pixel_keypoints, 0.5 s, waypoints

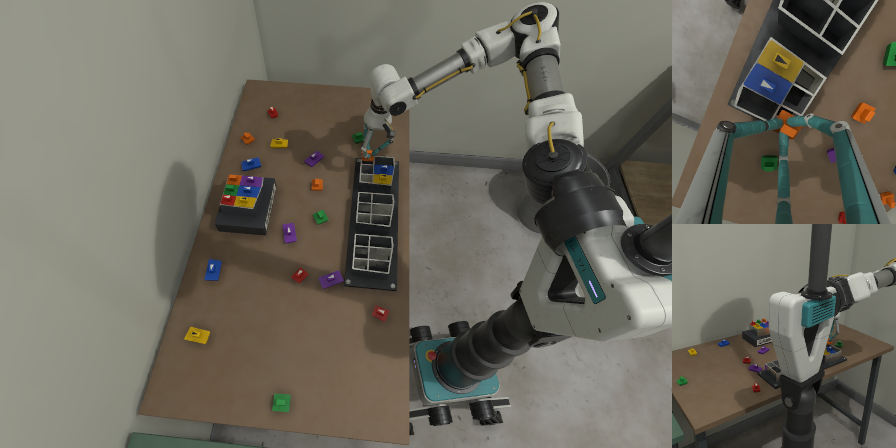R 118 -242 1281, -6 50 87, -99 -12 0, 9, tips 0 -8 198, 10 6 199, -11 6 199. Base. Camera 1946, 0 -50 -86

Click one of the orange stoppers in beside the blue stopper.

R539358506536396506531395506t500512495i480490491m520490491 B500500500
